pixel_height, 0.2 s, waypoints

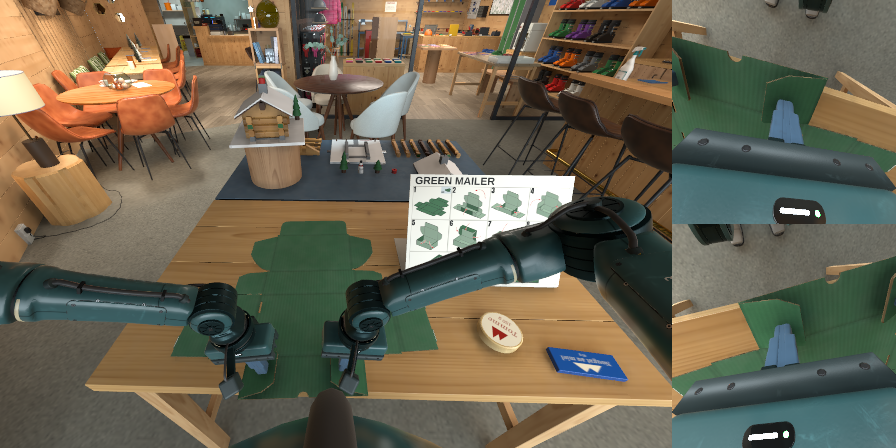R 17 553 231, -15 99 0, -99 -15 -1, 0. L -150 552 226, 16 99 0, -99 16 -2, 0. Base. Head -1 39. Camera 588, 0 63 78, 100 0 0

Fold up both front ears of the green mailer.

R341365023500500501500 L263368024500500500500
